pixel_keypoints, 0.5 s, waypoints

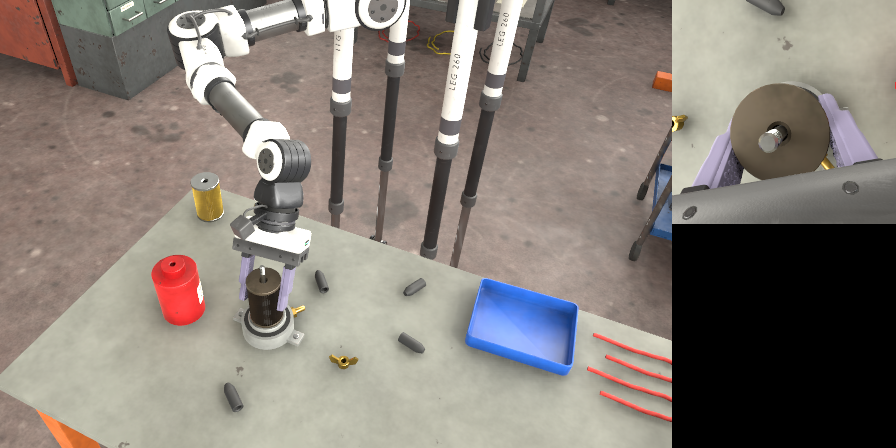R -116 117 923, -17 95 26, -95 -23 22, 55. Camera 808, 2 -73 -68

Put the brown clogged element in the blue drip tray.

R435456452444576455405560453
